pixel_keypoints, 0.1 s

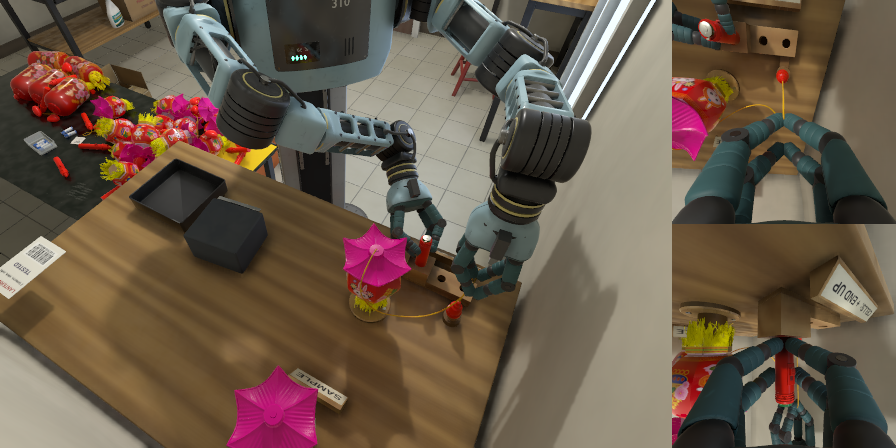R 161 47 720, 20 96 -20, 98 -18 13, 1, tips 19 -8 131, 19 9 130, -19 15 131, -19 -14 130. L 203 81 547, -6 74 67, 91 32 -26, 0, tips 19 5 132, 19 -6 133, -19 -5 132, -19 5 132. Base. Camera 1465, -1 -63 -78

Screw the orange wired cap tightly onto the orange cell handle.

R568447500580538500587536498t500533476i500456459m500454461r500542467 L668493510647590507630580509t500487494i500521489m500520489r500480490 B500500500
